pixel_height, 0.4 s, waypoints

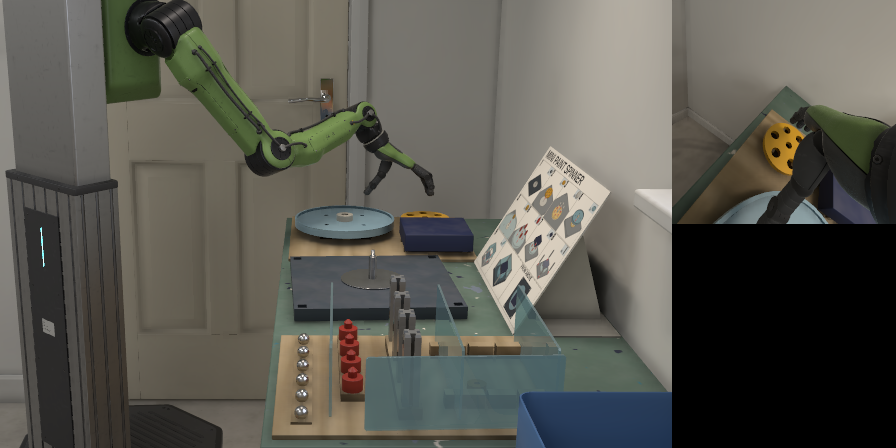R 161 544 2261, -1 100 0, 100 1 10, 96, tips 15 -30 112, 21 124 112, 4 124 114, -13 125 110. Base. Camera 627, 0 27 96, 100 -1 0

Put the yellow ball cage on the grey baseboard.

R426197079500510499500t500500500i500500500m500500500r500501500 B500500500
